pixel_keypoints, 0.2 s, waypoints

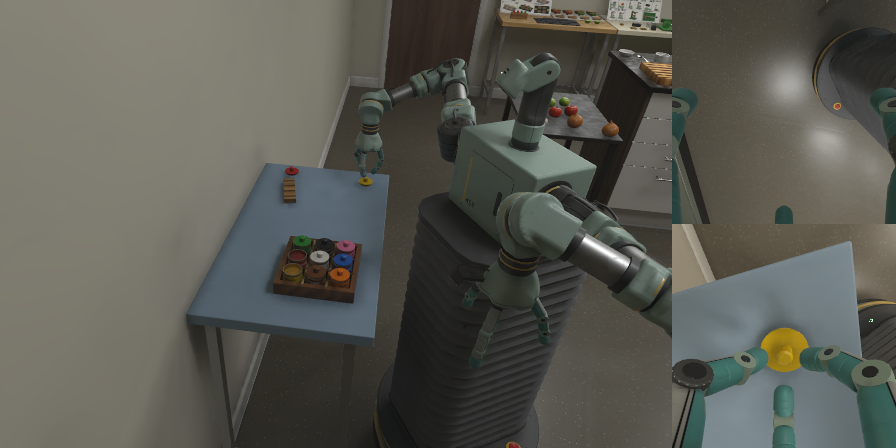R 108 -190 1795, -4 82 57, 61 47 -64, 31, tips 0 -23 147, 20 12 147, -20 12 147. L 279 188 883, -4 82 57, -38 -54 75, 142, tips 0 82 147, 71 -41 147, -71 -41 147. Base. Camera 908, 4 -82 -57

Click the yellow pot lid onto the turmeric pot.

R532375501524416503535426499i500500500m500500500 L673581500 B500500500
